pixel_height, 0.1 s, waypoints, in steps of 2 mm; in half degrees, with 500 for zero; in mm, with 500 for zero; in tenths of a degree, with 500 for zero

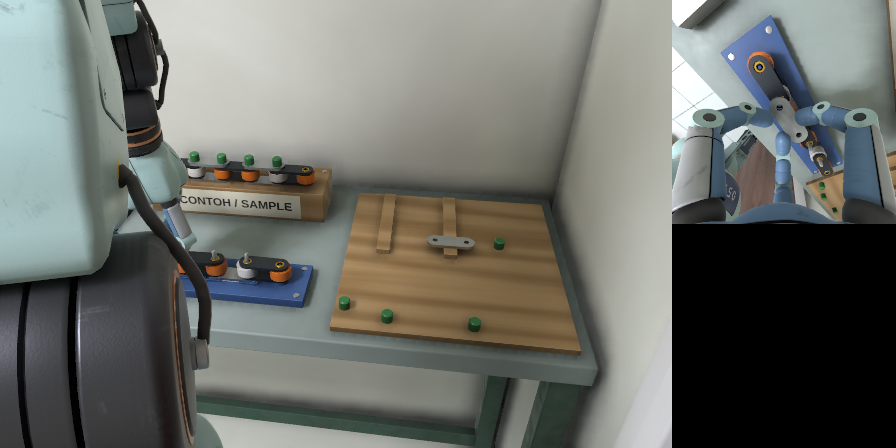R -224 422 564, -1 100 6, 93 -1 37, 24, tips 0 -21 132, 20 11 133, -15 8 132. Base. Camera 1326, -1 57 82, 100 1 0

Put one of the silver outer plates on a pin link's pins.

R162250450503502503485t500502499i493496496m503501499 B499500500
